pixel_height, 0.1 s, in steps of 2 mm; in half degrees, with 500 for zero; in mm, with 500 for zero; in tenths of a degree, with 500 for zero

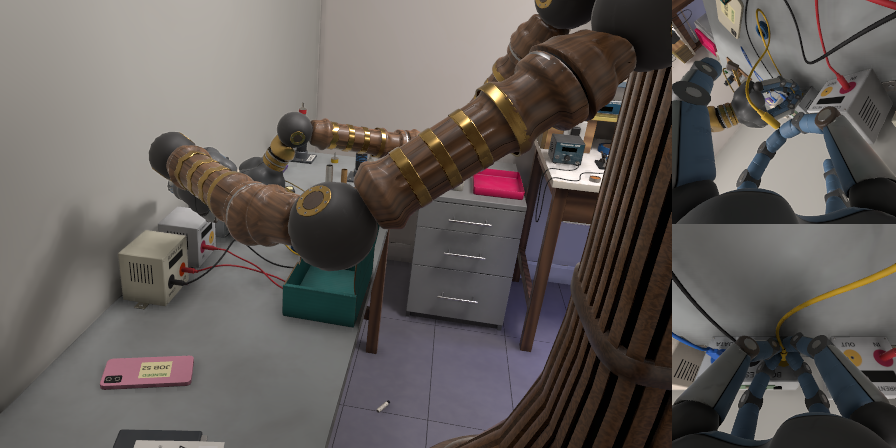R -214 620 1358, -49 87 9, -73 -35 -58, 6, tips 0 -12 179, 12 -3 178, 3 13 176, -13 -4 177. L -216 491 1197, 16 57 81, -11 82 -56, 0, tips 0 6 162, 115 0 177, 0 -9 163, -116 0 177. Base. Camera 1465, 2 42 91, 100 -5 0

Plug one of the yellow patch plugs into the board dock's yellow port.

R236218423500500501494t500532476i458503465m497462469r539504468 L223194487t500489490i500500500m501519483r500500500 B500500500
